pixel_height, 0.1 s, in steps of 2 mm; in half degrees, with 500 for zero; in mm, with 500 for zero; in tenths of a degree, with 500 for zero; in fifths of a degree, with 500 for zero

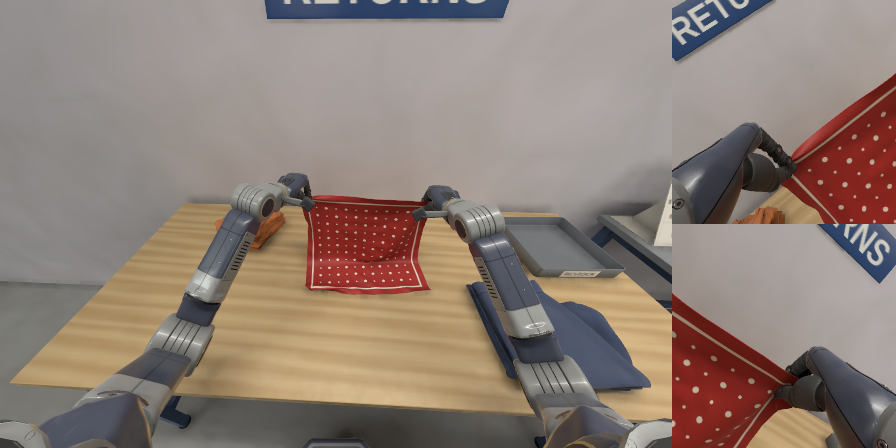R 268 403 543, -2 85 52, 6 -52 85, 0, tips 17 46 125, 26 52 126, 6 46 125, -10 43 56, -22 41 51. L -88 385 572, 20 86 48, -23 51 -83, 0, tips 13 -43 124, 23 -43 123, 8 -54 127, -10 -43 56, -22 -42 51. Base. Head 0 40. Camera 1465, 0 65 76, 100 0 0

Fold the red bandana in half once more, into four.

R422209527501499499500t504542475i491476488m497482488r500500500l501500500 L307200535501500500500t505480492i497505497m498513493r500500500l500500499 B500500500
